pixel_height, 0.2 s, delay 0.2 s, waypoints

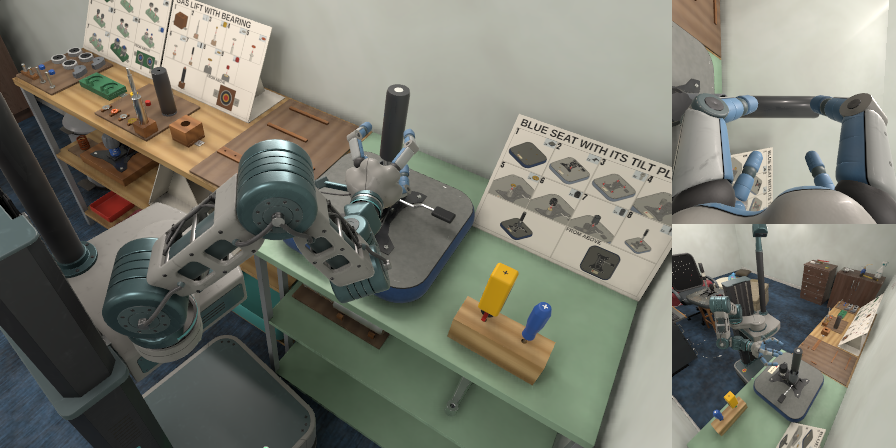R 113 602 786, 26 1 96, 68 -71 -18, 98, tips 0 -58 157, 58 0 157, 0 58 157, -59 0 157. Base. Camera 921, 2 72 69, 100 -2 0

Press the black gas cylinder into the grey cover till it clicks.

done
